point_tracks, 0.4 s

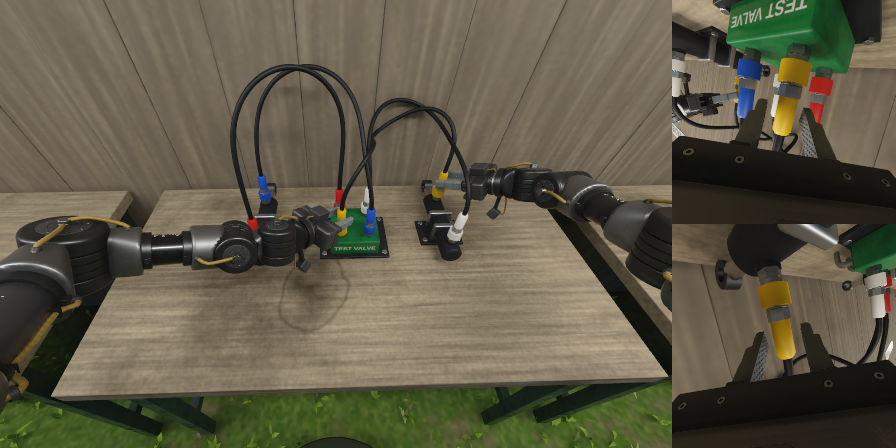R 299 -125 820, -72 -16 67, -62 57 -53, 40. L 12 -18 734, 61 -26 75, -75 -49 44, 40. Base. Camera 660, 0 -68 -74
0: (489.4, 180.9, 0.740)
1: (447.5, 172.7, 0.836)
2: (438.2, 183.4, 0.804)
10: (306.9, 229.1, 0.643)
11: (330.7, 210.2, 0.747)
12: (349.1, 221.8, 0.720)
base: (0.000, 0.000, 0.000)

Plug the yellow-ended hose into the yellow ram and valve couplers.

0: (518.1, 183.1, 0.699)
1: (472.3, 171.9, 0.802)
2: (459.7, 188.1, 0.756)
10: (285.4, 237.6, 0.597)
11: (309.9, 213.6, 0.706)
12: (337.2, 231.7, 0.668)
